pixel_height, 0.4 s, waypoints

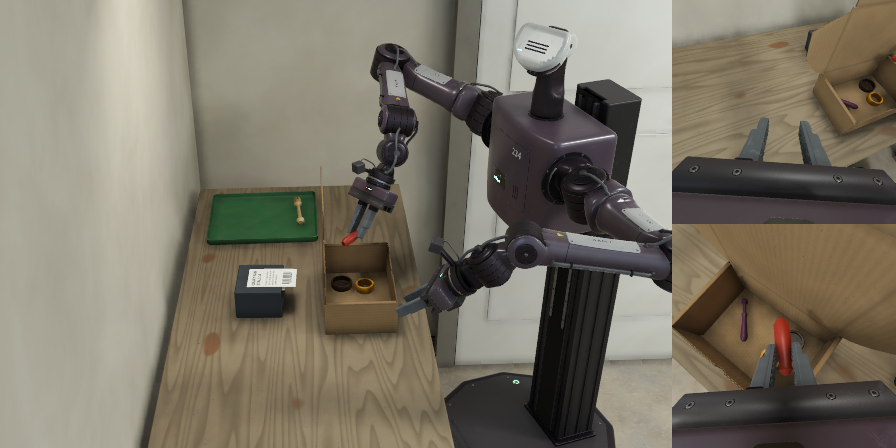R 40 1089 1806, -41 82 -39, -69 0 72, 18. L 132 1027 1419, -71 64 30, 39 0 92, 36. Base. Camera 1241, -1 51 86, 100 1 0

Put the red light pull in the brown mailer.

R351258117499503501482 L406303214500500500500 B500500500
